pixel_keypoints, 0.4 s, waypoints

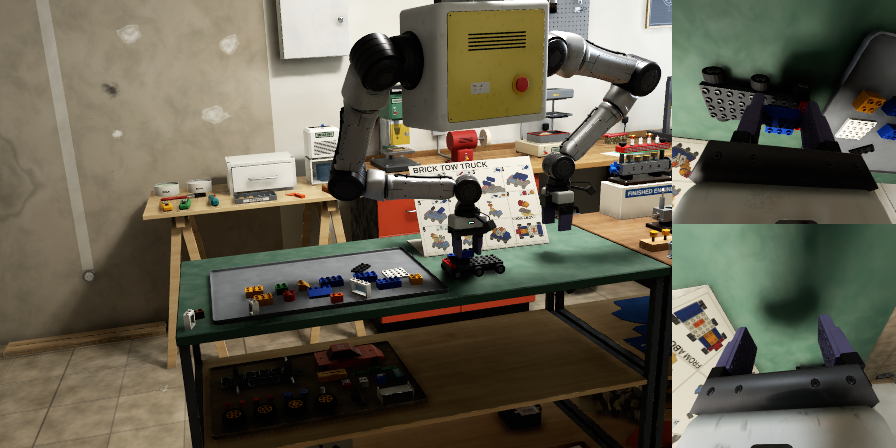R 662 -3 1849, 6 96 26, 22 24 -95, 77. L 365 73 1710, 5 96 26, -97 11 -20, 47. Camera 1436, -6 -96 -26

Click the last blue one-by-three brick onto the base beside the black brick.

R719439500 L628477501619542501638538500
